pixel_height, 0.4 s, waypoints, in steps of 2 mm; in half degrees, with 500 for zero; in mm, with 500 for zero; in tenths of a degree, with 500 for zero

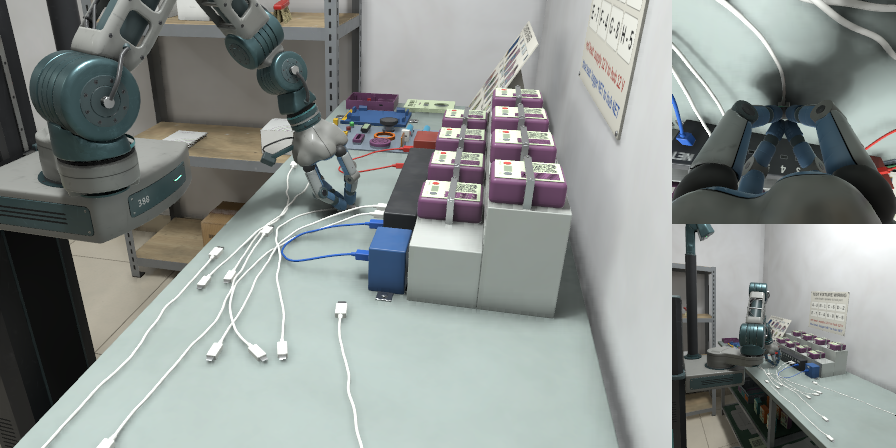R 13 447 1046, 42 91 -1, 57 -26 78, 7, tips 0 -16 158, 16 0 158, 0 10 158, -9 0 158. Base. Camera 1276, 0 44 90, 100 1 0

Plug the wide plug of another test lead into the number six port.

R344189421500500500493t500511495i485500493m500487493r513500493 B500500500
